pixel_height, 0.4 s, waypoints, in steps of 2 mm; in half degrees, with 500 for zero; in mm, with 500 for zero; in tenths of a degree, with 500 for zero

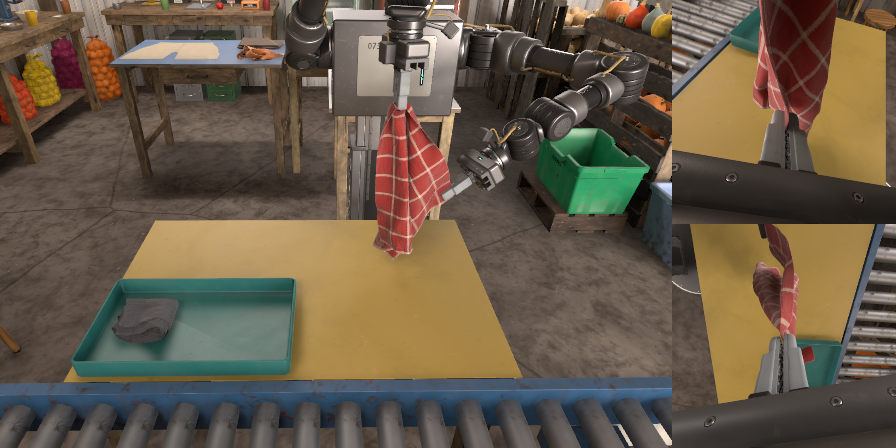R 128 296 890, 0 100 -4, 32 -4 -95, 2. L 255 521 928, -81 53 -27, -26 10 96, 2. Base. Camera 1572, 0 55 84, 100 -1 0

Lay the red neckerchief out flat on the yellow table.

R370130625482517498499 L474187558491497442498 B500500500
